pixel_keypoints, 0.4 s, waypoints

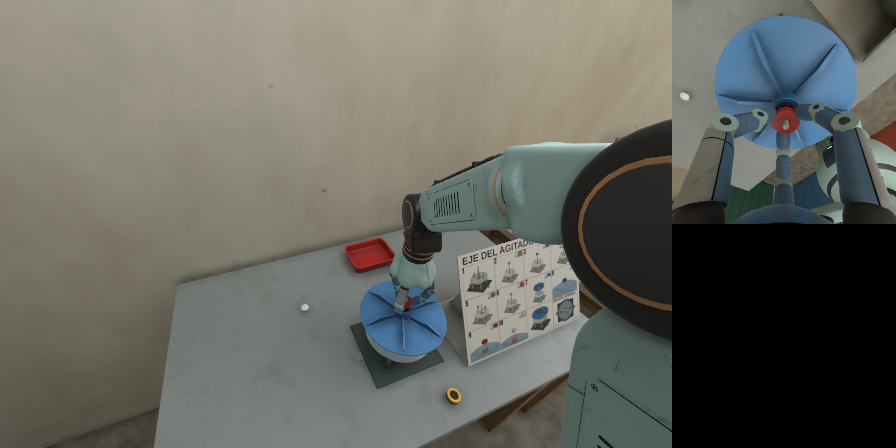R 163 179 623, 0 79 61, 47 54 -70, 27, tips 0 -19 146, 20 12 146, -20 10 147. Base. Camera 721, 0 -79 -61

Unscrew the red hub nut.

R578558497561610475575612522t500513495i483490491m520491490 B499500500
